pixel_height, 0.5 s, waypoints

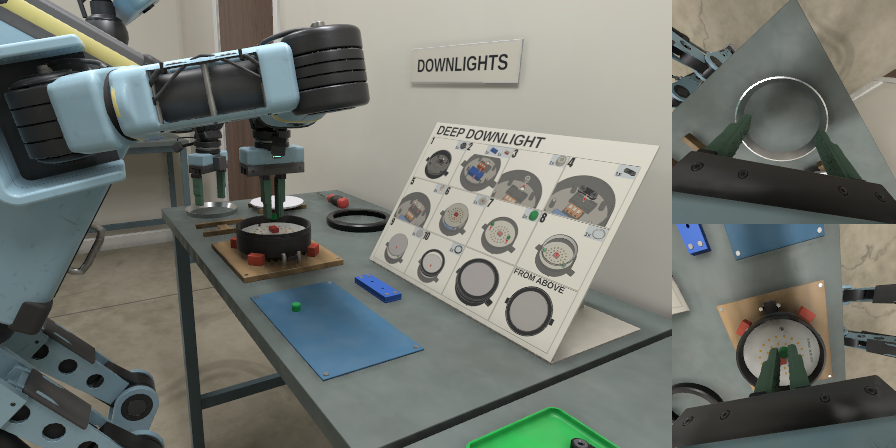R -118 232 893, 0 100 0, -88 0 -48, 12. L -335 295 1274, -1 100 0, 36 1 93, 88. Base. Camera 335, 0 28 96, 100 -1 0

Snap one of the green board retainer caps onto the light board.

R257208089501475500488 L210196040500501500500 B500500500
